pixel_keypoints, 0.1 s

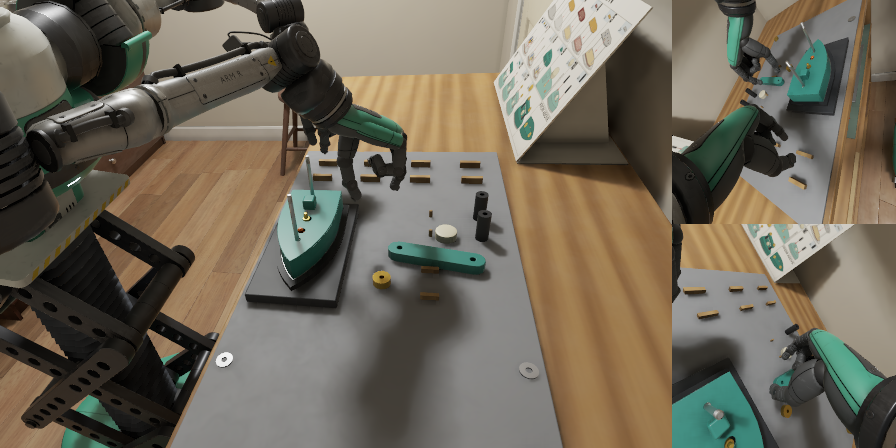R 57 -53 635, 10 84 53, 95 -25 21, 28, tips 15 17 124, 15 76 125, 7 43 74, -10 40 66, -21 38 59. L -32 -145 784, 9 79 60, -54 -47 70, 13, tips 15 -28 125, 15 -66 126, 7 -44 73, -9 -40 66, -21 -39 59. Base. Camera 442, -9 -80 -60

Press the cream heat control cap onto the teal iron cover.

R555326505546458494577440505t500500500i500500500m500500500r500500500l500500499 L472276500477373498485381502t500499500i500500500m500500500r500500500l500500500 B500500500
